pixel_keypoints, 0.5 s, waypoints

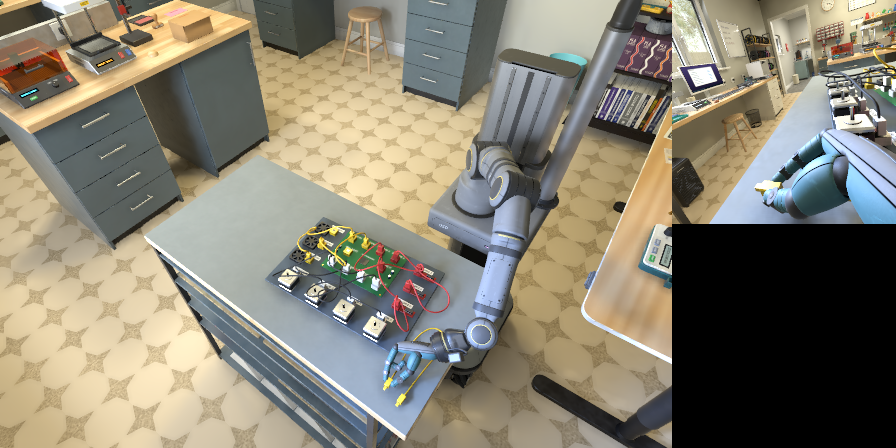R 119 335 876, -53 85 -3, -75 -45 48, 0, tips 13 30 105, 13 49 106, 5 37 58. Base. Camera 1758, -5 -68 -73

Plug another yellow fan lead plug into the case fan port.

R586645479559720481554714477t501507498i501491497m500500498 B500500500
